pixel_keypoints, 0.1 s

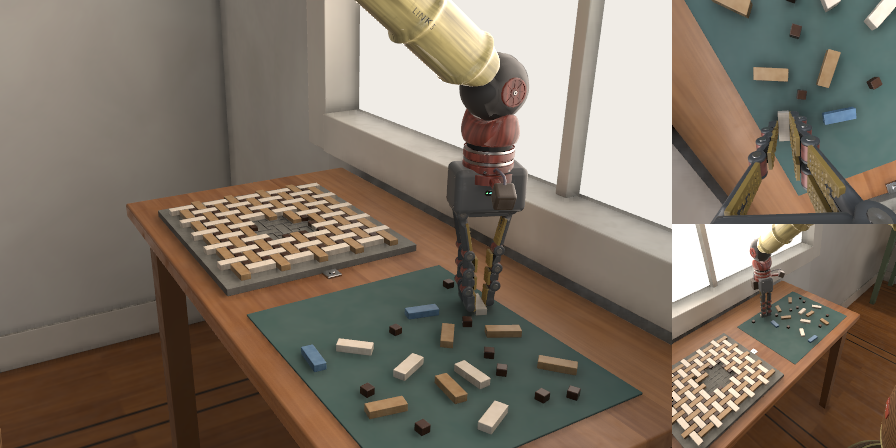R 193 91 956, 1 93 38, -100 4 -8, 15. Camera 469, 0 -93 -38

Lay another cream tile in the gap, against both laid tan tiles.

R646467497651590497629591498
